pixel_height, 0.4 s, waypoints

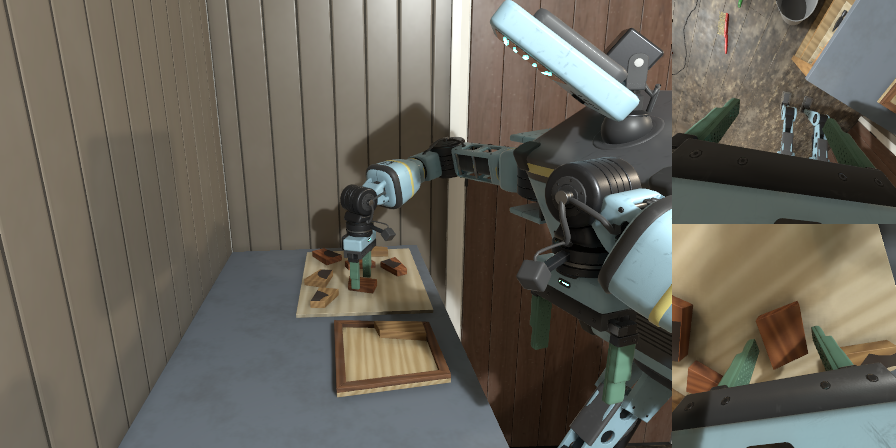R 44 510 1219, 0 100 0, -40 0 -92, 70. L 268 342 533, 0 100 0, -29 0 96, 110. Base. Camera 545, -1 28 96, 100 4 0

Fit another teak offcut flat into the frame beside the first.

R360278034500500500460 B500500500
